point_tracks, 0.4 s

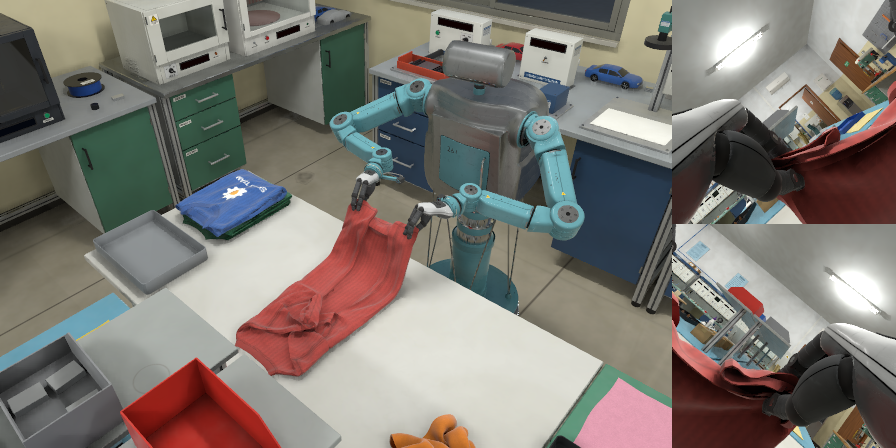R 69 -54 1769, -34 94 -11, -36 -23 -90, 1, tips 15 34 125, 21 50 125, 5 49 126. L 216 26 1651, -61 78 11, 60 37 71, 0, tips 15 -35 125, 21 -49 125, 2 -48 126. Base. Camera 1204, -4 -80 -60
0: (369.1, 171.1, 1.782)
1: (357.7, 206.9, 1.778)
2: (355.5, 205.2, 1.760)
3: (0.015, 0.034, 0.125)
4: (0.021, 0.050, 0.125)
5: (0.005, 0.049, 0.126)
10: (433.0, 199.9, 1.638)
11: (409.3, 233.0, 1.658)
12: (405.8, 230.6, 1.644)
13: (0.015, -0.035, 0.125)
14: (0.021, -0.049, 0.125)
15: (0.002, -0.048, 0.126)
base: (0.000, 0.000, 0.000)

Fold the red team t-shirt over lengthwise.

0: (358.7, 168.5, 1.731)
1: (349.1, 205.9, 1.742)
2: (346.6, 205.1, 1.724)
3: (0.019, 0.068, 0.109)
4: (0.019, 0.029, 0.115)
5: (0.005, 0.036, 0.119)
10: (422.2, 197.3, 1.590)
11: (401.4, 232.7, 1.622)
12: (397.2, 230.9, 1.609)
13: (0.019, -0.069, 0.109)
14: (0.018, -0.027, 0.114)
15: (0.006, -0.037, 0.119)
